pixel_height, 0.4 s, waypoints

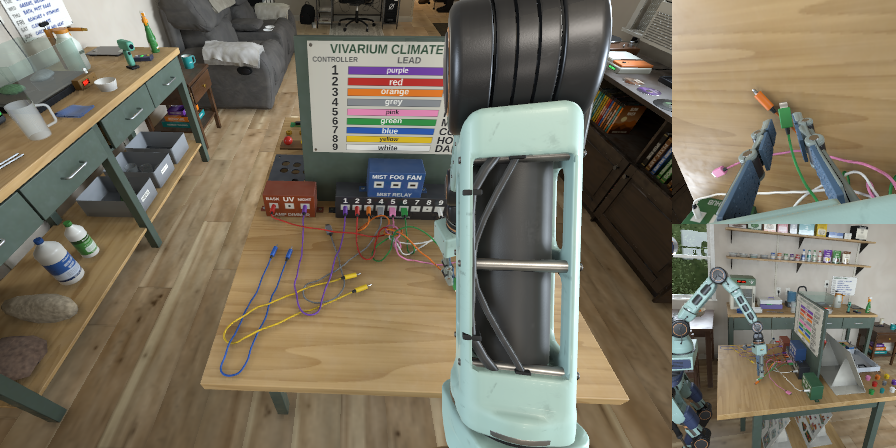R 289 620 464, 21 98 5, -96 22 -17, 28. Base. Camera 669, 0 70 72, 100 0 0

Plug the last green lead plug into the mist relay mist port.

R455277034500500500500
